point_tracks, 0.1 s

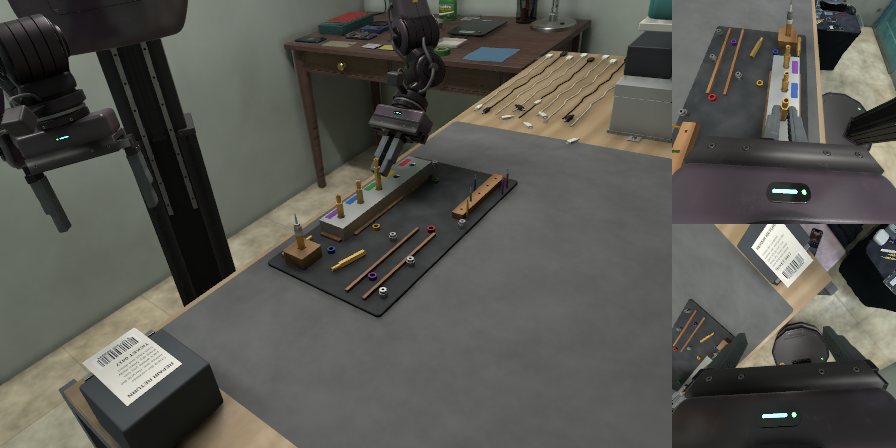R -303 -19 695, 24 88 42, -96 27 -1, 110. L 86 -107 1008, -41 90 -10, -75 -28 61, 10. Base. Camera 539, -13 -83 -54
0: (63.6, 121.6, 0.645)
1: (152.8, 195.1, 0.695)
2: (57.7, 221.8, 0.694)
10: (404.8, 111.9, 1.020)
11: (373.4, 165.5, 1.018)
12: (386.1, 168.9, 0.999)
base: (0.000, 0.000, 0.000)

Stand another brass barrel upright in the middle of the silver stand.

10: (405.1, 114.9, 1.023)
11: (375.9, 169.0, 1.017)
12: (384.3, 171.2, 1.005)
